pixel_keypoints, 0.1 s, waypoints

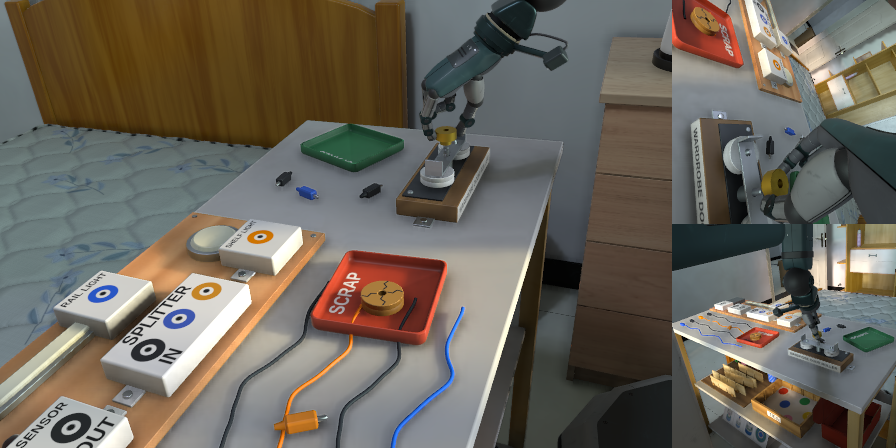R 163 -138 920, 2 70 71, -98 16 -12, 15, tips 15 26 124, 16 68 125, 7 44 63. Camera 447, -8 -86 -50

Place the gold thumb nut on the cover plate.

R618254504615360503602363505t501510498i501491498m500500500
